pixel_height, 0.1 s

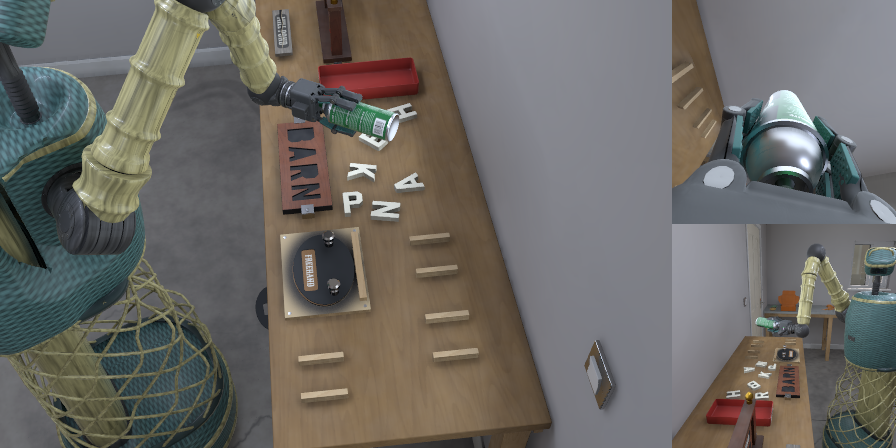R -13 1151 1288, 89 1 -46, 1 -100 0, 64. Camera 1470, -3 77 64, 100 4 0

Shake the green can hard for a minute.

R389125320500499499490
